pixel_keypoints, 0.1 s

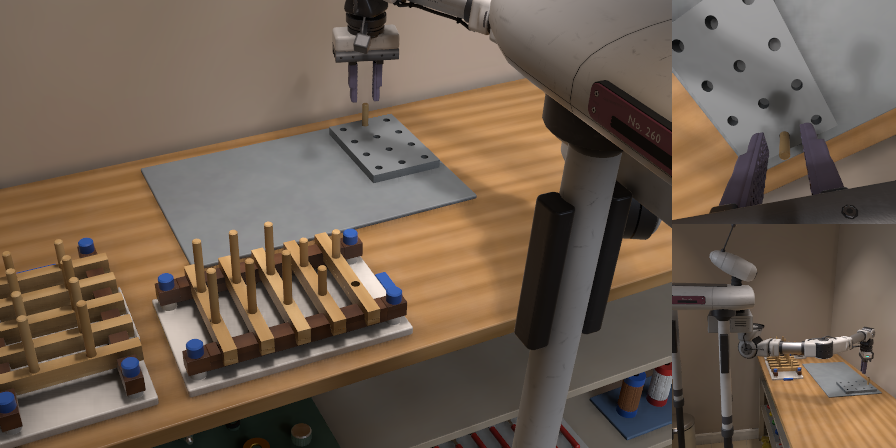R 52 -234 1658, 0 83 56, -99 7 -10, 29. Base. Camera 855, 0 -82 -57

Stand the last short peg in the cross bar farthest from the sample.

R530209518541299518515302518 B500500500
